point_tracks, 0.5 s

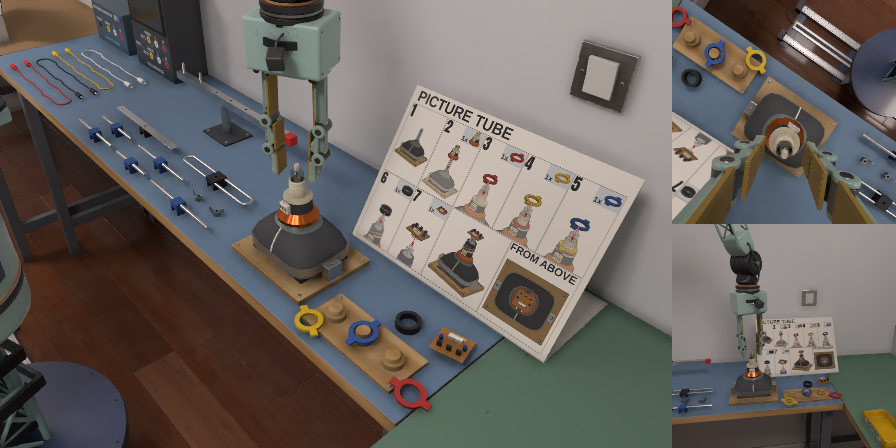R -64 -102 988, -1 80 60, -92 -24 30, 52. Base. Camera 710, 1 -80 -60
0: (293.7, 92.0, 0.916)
1: (316.3, 165.1, 0.977)
2: (276.1, 156.0, 0.999)
base: (0.000, 0.000, 0.000)

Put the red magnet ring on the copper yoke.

0: (315.2, 77.7, 0.839)
1: (340.0, 154.4, 0.911)
2: (287.4, 149.1, 0.917)
